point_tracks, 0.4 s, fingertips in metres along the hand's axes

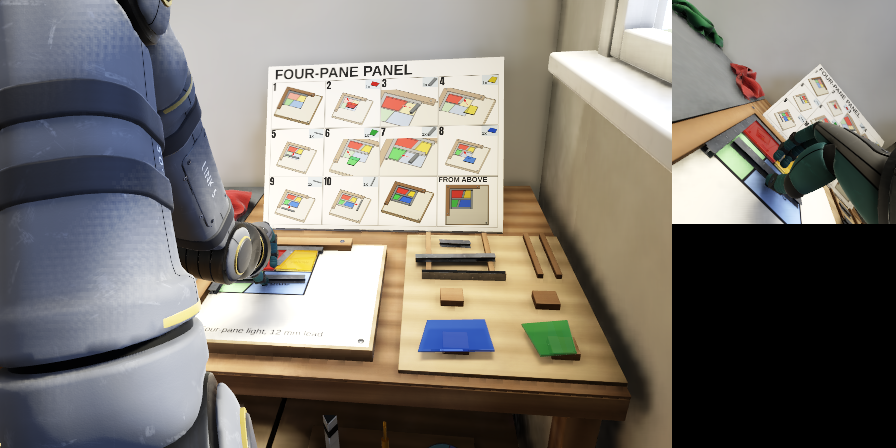R -101 66 730, 13 64 75, 12 -76 63, 18, tips 13 24 105, 20 54 105, 5 54 105. Base. Camera 1269, -7 -90 -44
0: (242.3, 213.8, 0.639)
1: (261.8, 279.7, 0.718)
2: (267.2, 258.2, 0.742)
3 thumb: (0.013, 0.024, 0.105)
4 index: (0.020, 0.054, 0.105)
5 middle: (0.005, 0.054, 0.105)
base: (0.000, 0.000, 0.000)

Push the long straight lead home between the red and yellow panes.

0: (246.5, 205.9, 0.661)
1: (265.1, 270.1, 0.741)
2: (270.1, 249.4, 0.764)
3 thumb: (0.012, 0.024, 0.105)
5 middle: (0.005, 0.053, 0.105)
